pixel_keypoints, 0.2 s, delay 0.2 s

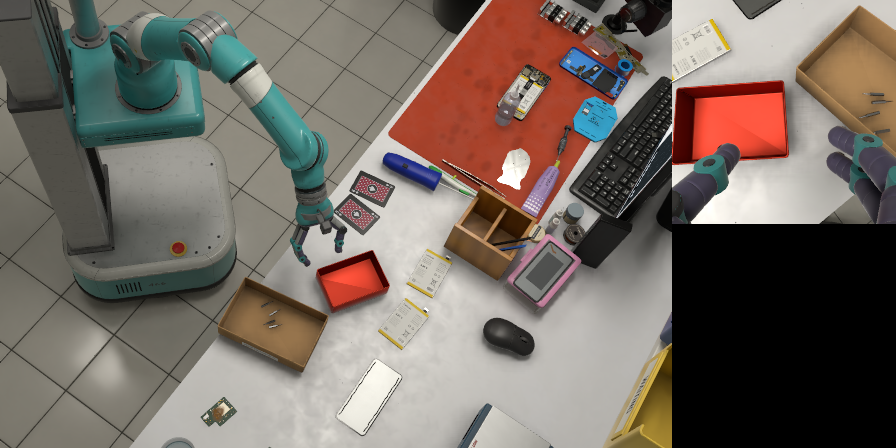R -29 57 1646, 13 84 52, -93 29 -24, 55, tips 0 -35 122, 10 34 123, -10 34 123. Camera 1620, 10 -45 -89

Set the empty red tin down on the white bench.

R476463500503531500465549499t500500500m500501500
